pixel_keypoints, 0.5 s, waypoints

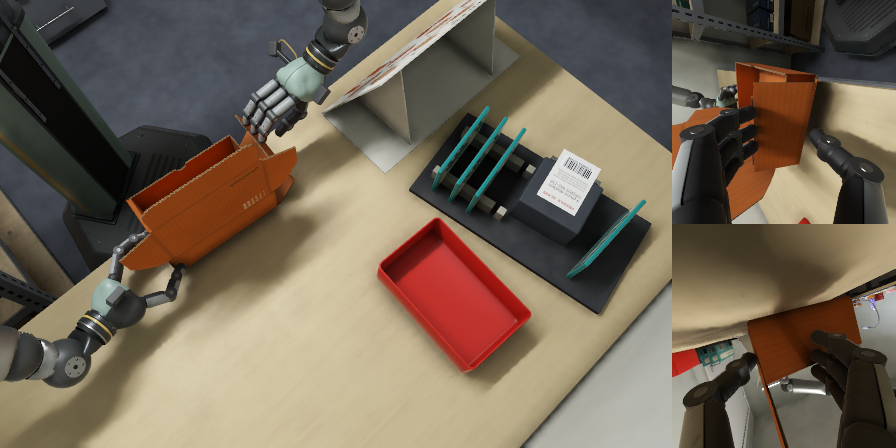R -320 62 1007, 47 -68 56, -82 -57 0, 62, tips 0 -41 145, 23 39 147, 0 38 146, -23 39 147. L -124 -179 1031, -60 69 41, 49 -10 87, 59, tips 0 39 144, 23 -39 147, 0 -38 147, -23 -38 147. Base. Camera 1838, -1 -35 -94

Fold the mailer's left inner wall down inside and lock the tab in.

R279624510344569504305528503t500500500i500500500m500500500r500500500 L476298502451374504426371505t500500500i500504500m500500500r500500500 B500500500
